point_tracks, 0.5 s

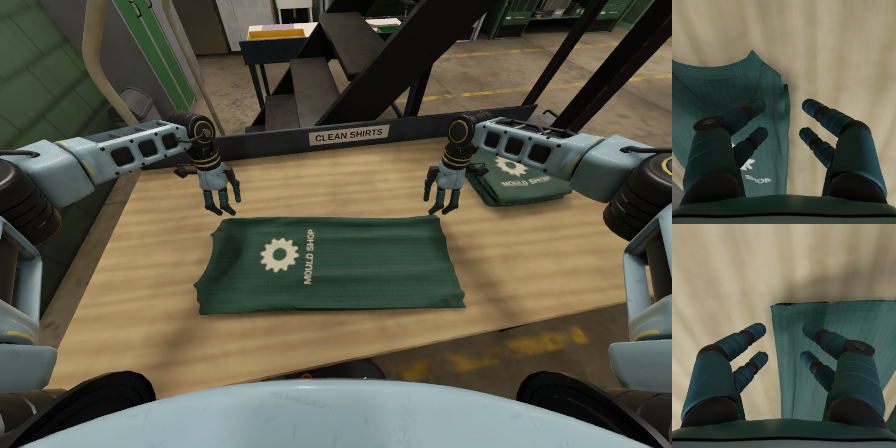R 287 -58 645, 0 67 75, 1 75 -67, 37, tips 18 -26 131, 19 27 131, -19 26 131, -19 -27 131. L -309 -55 644, 0 67 74, -1 -74 67, 37, tips 18 26 131, 19 -27 131, -19 -27 131, -19 26 131. Base. Head 0 54. Camera 571, 0 -58 -82
0: (450.6, 167.3, 0.556)
1: (431.7, 196.2, 0.664)
2: (437.7, 209.8, 0.626)
3: (0.018, -0.026, 0.131)
4: (0.019, 0.027, 0.131)
5: (-0.019, 0.026, 0.131)
6: (-0.019, -0.027, 0.131)
10: (210.4, 168.3, 0.555)
11: (230.6, 197.2, 0.663)
12: (224.4, 210.7, 0.625)
13: (0.018, 0.026, 0.131)
14: (0.019, -0.027, 0.131)
15: (-0.019, -0.027, 0.131)
16: (-0.019, 0.026, 0.131)
base: (0.000, 0.000, 0.000)
head: (0.000, 0.949)

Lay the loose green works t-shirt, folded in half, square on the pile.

0: (461.3, 158.8, 0.508)
1: (438.2, 187.6, 0.622)
2: (444.1, 203.1, 0.589)
3: (0.018, -0.027, 0.131)
5: (-0.019, 0.027, 0.131)
10: (198.5, 159.4, 0.506)
11: (223.3, 188.3, 0.620)
12: (217.1, 203.8, 0.587)
13: (0.018, 0.027, 0.131)
15: (-0.019, -0.026, 0.131)
head: (-0.002, 0.948)
